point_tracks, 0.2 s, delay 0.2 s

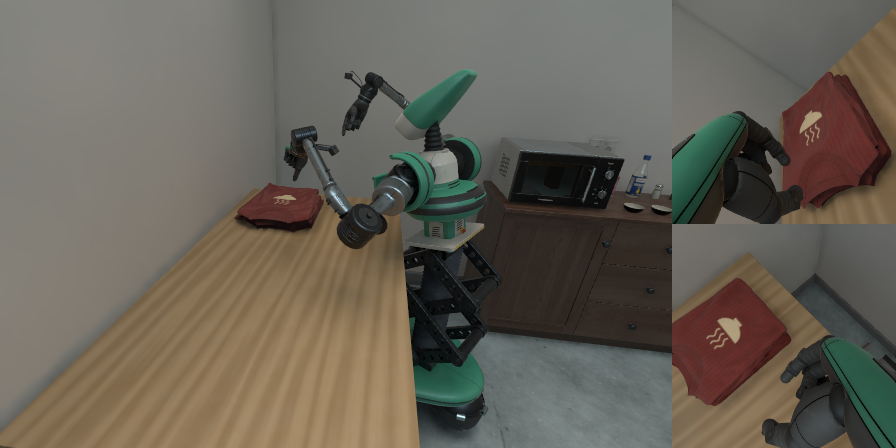R 44 -387 1481, -30 92 -27, -36 15 92, 27, tips 15 18 124, 15 76 125, 6 43 74, -10 40 66, -21 39 59. L -142 -173 1261, -31 76 57, 1 61 -79, 13, tips 16 -27 124, 16 -66 125, 6 -43 73, -10 -40 65, -21 -39 59. Base. Camera 1434, 4 -91 -42
0: (354.0, 104.9, 1.513)
1: (348.0, 126.8, 1.460)
2: (343.6, 131.3, 1.503)
3: (0.015, 0.018, 0.124)
4: (0.015, 0.076, 0.125)
5: (0.006, 0.043, 0.074)
6: (-0.010, 0.040, 0.066)
7: (-0.021, 0.039, 0.059)
10: (303.5, 143.5, 1.192)
11: (294.2, 176.0, 1.248)
12: (294.9, 171.4, 1.274)
13: (0.016, -0.027, 0.124)
14: (0.016, -0.066, 0.125)
15: (0.006, -0.043, 0.073)
16: (-0.010, -0.040, 0.065)
17: (-0.021, -0.039, 0.059)
base: (0.000, 0.000, 0.000)

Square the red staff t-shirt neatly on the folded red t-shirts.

0: (354.1, 104.8, 1.513)
1: (348.1, 126.7, 1.459)
2: (343.7, 131.2, 1.503)
4: (0.015, 0.077, 0.125)
6: (-0.010, 0.040, 0.065)
10: (301.8, 160.8, 1.215)
11: (295.2, 190.5, 1.284)
12: (295.3, 186.2, 1.302)
13: (0.016, -0.031, 0.123)
14: (0.016, -0.062, 0.124)
15: (0.006, -0.043, 0.074)
16: (-0.010, -0.040, 0.066)
